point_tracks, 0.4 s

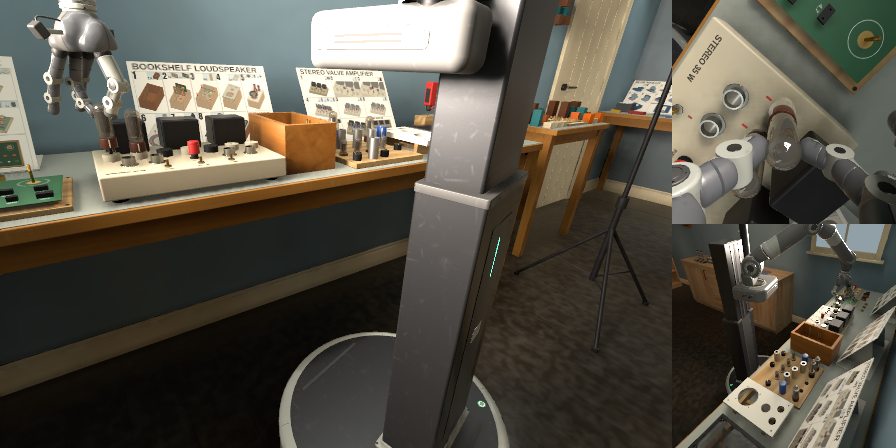R -500 -247 742, -5 91 42, -96 -16 25, 24, tips 0 -25 175, 30 95 177, 0 22 177, -30 94 176. Base. Camera 1086, 4 -91 -41
0: (85.6, 43.3, 0.692)
1: (107.8, 107.5, 0.737)
2: (91.5, 105.8, 0.748)
3: (0.000, -0.025, 0.175)
4: (0.030, 0.095, 0.177)
5: (0.000, 0.022, 0.177)
6: (-0.030, 0.094, 0.176)
base: (0.000, 0.000, 0.000)

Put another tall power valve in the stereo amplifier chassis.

0: (86.3, 47.3, 0.695)
1: (105.6, 110.8, 0.742)
2: (94.9, 109.6, 0.749)
3: (0.000, -0.004, 0.167)
5: (0.000, -0.011, 0.162)
